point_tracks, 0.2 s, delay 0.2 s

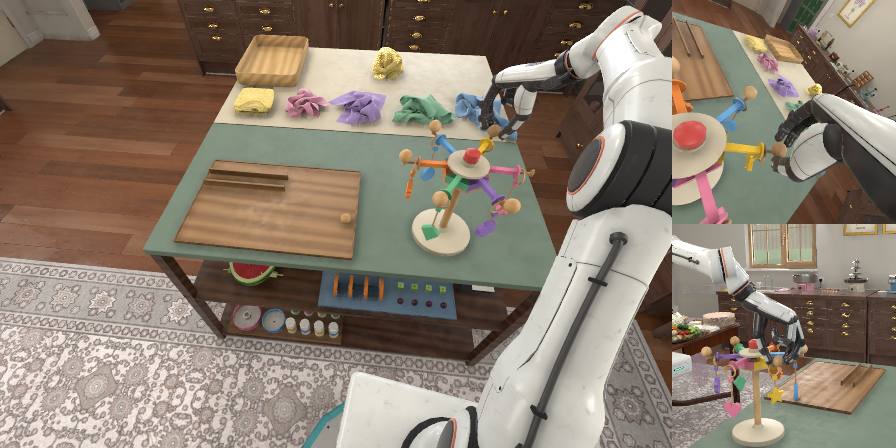R 408 -247 840, 0 60 80, -47 -70 53, 28, tips 21 42 177, 34 91 178, 9 91 178, -14 58 88, -31 56 79. Base. Camera 1588, 0 -61 -79
0: (516.4, 81.1, 0.745)
1: (502.7, 131.0, 0.828)
2: (488.9, 120.7, 0.853)
3: (0.021, 0.042, 0.177)
4: (0.034, 0.091, 0.178)
5: (0.009, 0.091, 0.178)
6: (-0.014, 0.058, 0.088)
7: (-0.031, 0.056, 0.079)
base: (0.000, 0.000, 0.000)

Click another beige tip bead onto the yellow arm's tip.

0: (516.2, 81.3, 0.745)
1: (502.1, 130.9, 0.829)
2: (489.1, 121.2, 0.853)
3: (0.021, 0.045, 0.177)
4: (0.034, 0.088, 0.178)
5: (0.009, 0.089, 0.178)
6: (-0.014, 0.057, 0.094)
7: (-0.030, 0.056, 0.084)
